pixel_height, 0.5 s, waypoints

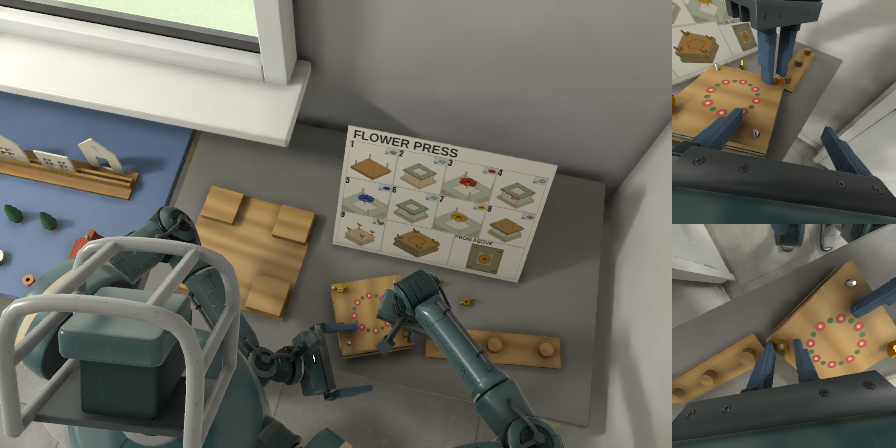R 132 1286 385, 0 100 -1, -92 1 39, 26. L 40 1298 335, 86 46 21, 22 4 -97, 110. Base. Camera 1358, 0 90 43, 100 0 0

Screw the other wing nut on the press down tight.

R385312092500444501507 L356358049495499503499 B500500500
